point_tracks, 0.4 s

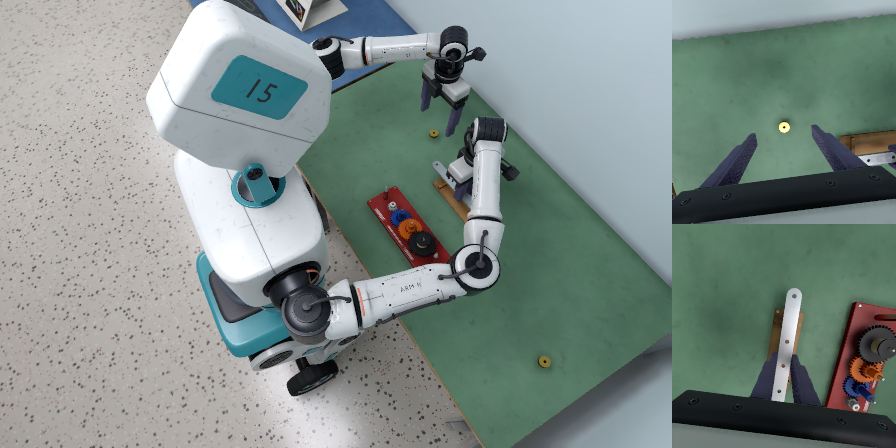R 334 -80 1126, 7 43 90, -84 51 -18, 23. L 285 -296 1210, 7 44 90, 54 74 -40, 100. Base. Camera 1056, -7 -43 -90
0: (472.5, 167.4, 1.018)
1: (468.8, 188.3, 1.130)
2: (455.8, 196.4, 1.123)
10: (443.2, 87.1, 1.102)
11: (450.0, 131.8, 1.186)
12: (423.2, 104.4, 1.234)
base: (0.000, 0.000, 0.000)

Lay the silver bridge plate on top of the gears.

0: (466.7, 165.1, 0.987)
1: (458.5, 187.9, 1.098)
2: (455.2, 193.9, 1.092)
10: (443.2, 87.1, 1.102)
11: (450.1, 131.8, 1.185)
12: (423.2, 104.4, 1.233)
